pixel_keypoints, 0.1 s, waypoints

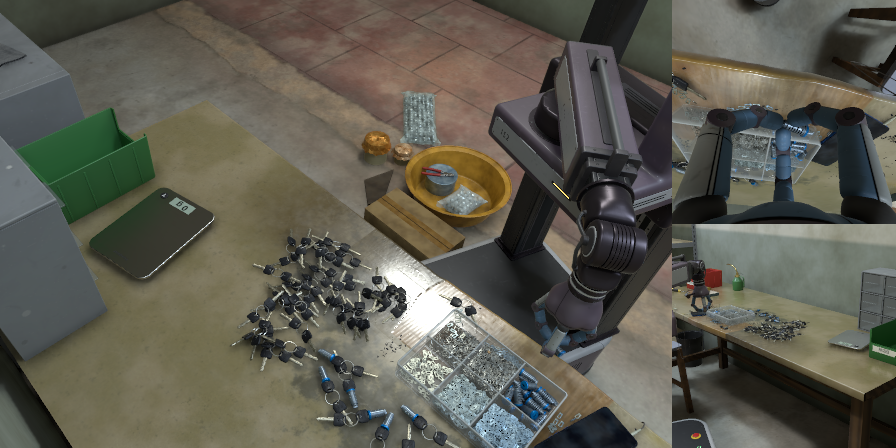R 379 211 984, -11 72 68, 44 65 -62, 9, tips 0 -10 131, 12 6 132, -12 6 132. Camera 905, 4 -68 -73

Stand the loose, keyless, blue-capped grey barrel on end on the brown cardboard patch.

R748616494707668492717680503t500500500i496499497m504499498
